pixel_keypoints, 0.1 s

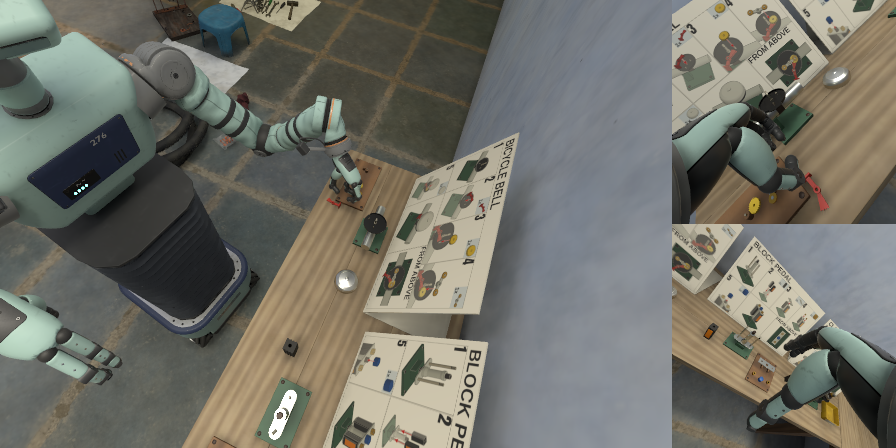R -289 131 367, -8 47 88, 84 51 -20, 81, tips 13 -10 103, 18 89 104, 3 90 105. L 17 -67 819, -18 65 74, -79 -54 28, 13, tips 14 -22 91, 15 -58 92, 5 -37 62. Base. Camera 751, 7 -47 -88

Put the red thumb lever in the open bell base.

R153636500215633500275711500 L515406511500454513506464513t500500500i500500500m500500499
